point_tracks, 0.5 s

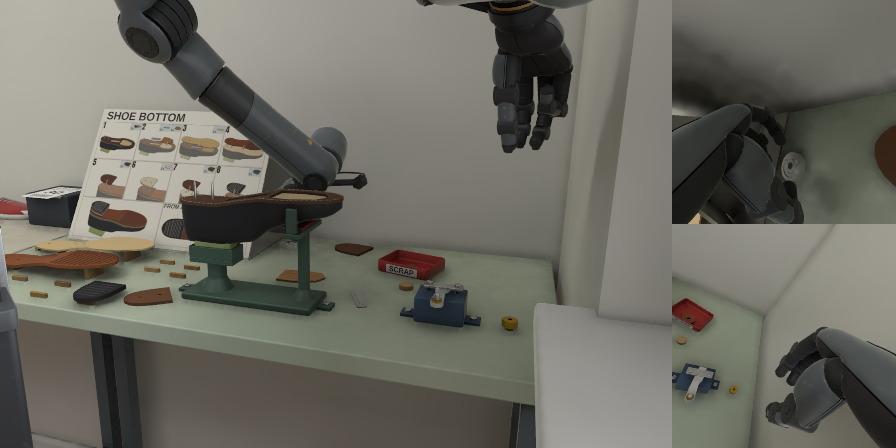R 211 -101 658, -1 97 24, 65 -18 74, 32, tips 17 22 124, 26 71 125, 6 71 124, -13 40 66. L -97 28 1163, -25 95 16, 42 26 -87, 28, tips 17 -16 108, 27 -77 109, 6 -43 75, -13 -41 67. Camera 338, 1 -97 -25
0: (527.7, 25.7, 0.629)
1: (508.4, 137.0, 0.639)
2: (527.2, 134.1, 0.677)
3: (0.017, 0.022, 0.124)
4: (0.026, 0.071, 0.125)
5: (0.006, 0.071, 0.124)
6: (-0.013, 0.040, 0.066)
10: (301.8, 180.0, 1.144)
11: (291.6, 240.3, 1.143)
12: (283.3, 233.7, 1.184)
13: (0.017, -0.016, 0.108)
14: (0.027, -0.077, 0.109)
15: (0.006, -0.043, 0.075)
16: (-0.013, -0.041, 0.067)

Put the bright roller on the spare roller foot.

0: (527.8, 25.8, 0.629)
1: (508.5, 137.1, 0.639)
2: (527.3, 134.1, 0.677)
5: (0.006, 0.071, 0.125)
6: (-0.013, 0.041, 0.066)
10: (298.5, 189.4, 1.147)
11: (286.0, 247.5, 1.157)
12: (282.4, 244.4, 1.175)
13: (0.018, -0.023, 0.107)
14: (0.026, -0.067, 0.108)
15: (0.006, -0.043, 0.074)
